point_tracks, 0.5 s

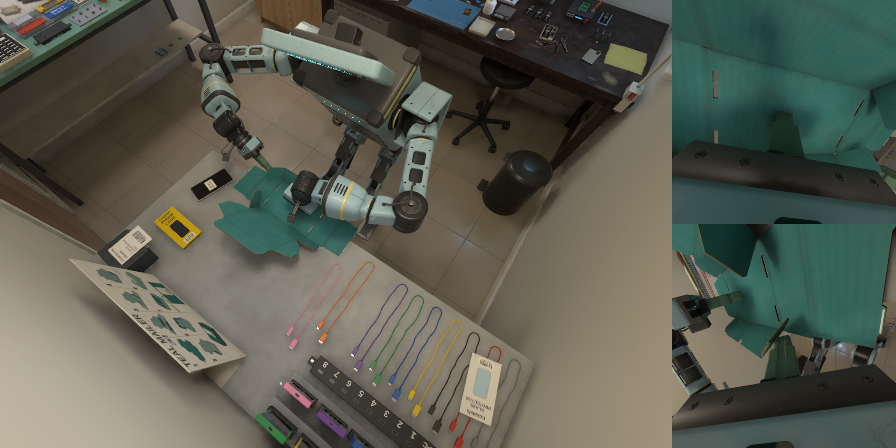R -246 -203 1203, 62 67 40, -54 -1 84, 0. L -136 -50 1159, -22 30 93, -80 -59 0, 0. Base. Camera 1883, -1 -44 -90
0: (244.7, 142.8, 1.155)
1: (269.4, 167.6, 1.195)
2: (267.4, 168.3, 1.212)
10: (300.7, 196.2, 1.047)
11: (294.4, 207.3, 1.159)
12: (298.9, 210.6, 1.159)
base: (0.000, 0.000, 0.000)

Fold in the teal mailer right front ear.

0: (257.1, 156.4, 1.128)
1: (281.9, 181.3, 1.168)
2: (279.7, 181.9, 1.185)
10: (300.7, 197.5, 1.054)
11: (294.7, 208.4, 1.166)
12: (299.2, 211.7, 1.166)
